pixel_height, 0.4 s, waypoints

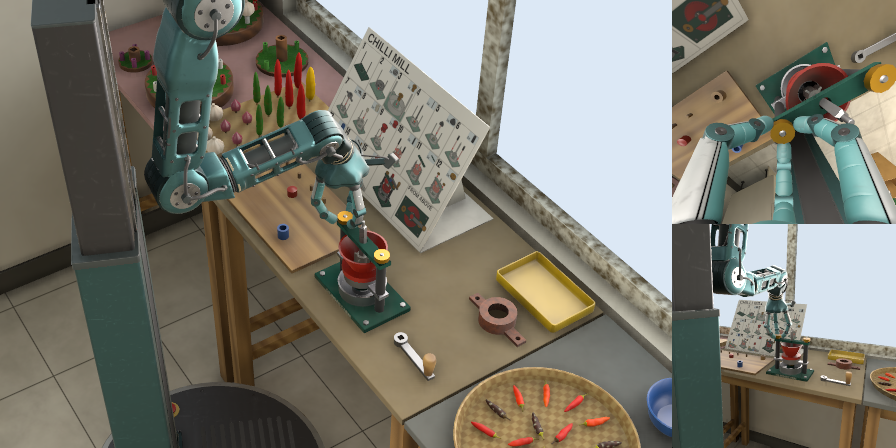R 18 1427 1559, 5 100 -8, -45 -5 -89, 29, tips 0 -24 152, 19 11 152, -19 11 152. Base. Camera 1590, 0 68 73, 100 0 0

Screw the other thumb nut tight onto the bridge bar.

R344214163495406507496t500505500i498498501m503498501 B500500500
